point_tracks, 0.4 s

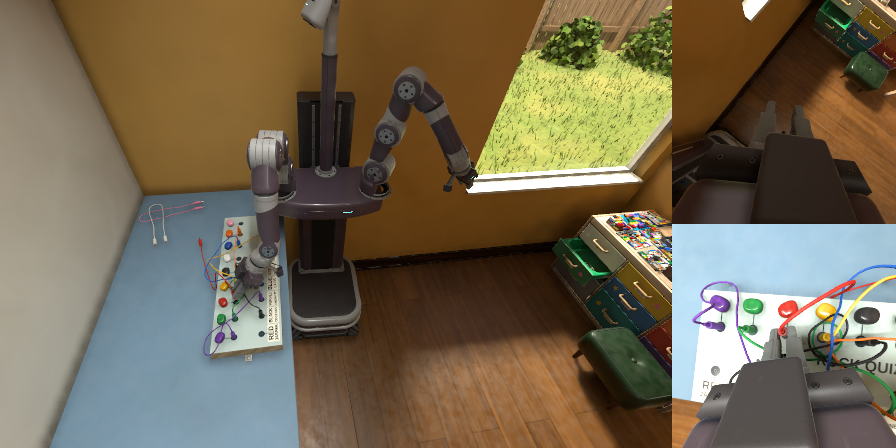R -329 227 1094, -56 73 39, -41 -66 63, 11. L 504 -159 1275, 47 32 82, 59 58 -56, 25. Base. Camera 1043, 5 -71 -70
0: (252.8, 266.9, 1.047)
1: (237.0, 295.0, 1.084)
2: (235.0, 287.6, 1.104)
10: (460.2, 167.9, 1.176)
11: (469.9, 185.0, 1.262)
12: (460.5, 179.1, 1.287)
base: (0.000, 0.000, 0.000)

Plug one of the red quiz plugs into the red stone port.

0: (252.7, 266.6, 1.047)
1: (236.6, 293.3, 1.088)
2: (235.2, 288.5, 1.101)
10: (460.2, 167.8, 1.177)
11: (469.8, 185.0, 1.263)
12: (460.5, 179.1, 1.288)
